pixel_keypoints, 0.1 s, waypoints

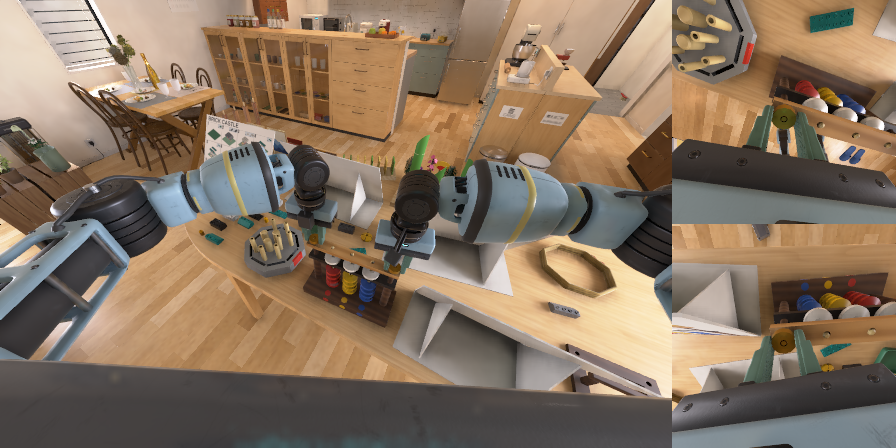R 140 99 533, 0 71 71, -96 -20 20, 27. L -56 35 594, 0 70 71, 94 24 -23, 29. Base. Head 3 45. Camera 670, 0 -70 -71

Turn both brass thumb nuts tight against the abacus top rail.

R570510500566567494550555505 L474465497484523493472513502 B500500500 E500499
